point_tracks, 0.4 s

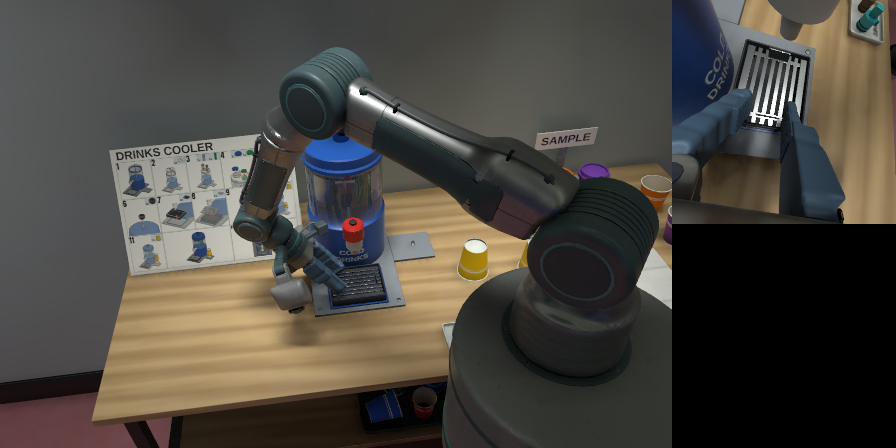R 4 132 1232, 65 58 48, 3 62 -79, 40. Base. Camera 936, -6 -77 -64
0: (299.4, 252.6, 1.174)
1: (336.5, 273.8, 1.256)
2: (337.3, 293.0, 1.209)
base: (0.000, 0.000, 0.000)

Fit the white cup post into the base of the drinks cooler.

0: (299.2, 252.3, 1.172)
1: (336.4, 273.6, 1.253)
2: (337.2, 292.9, 1.206)
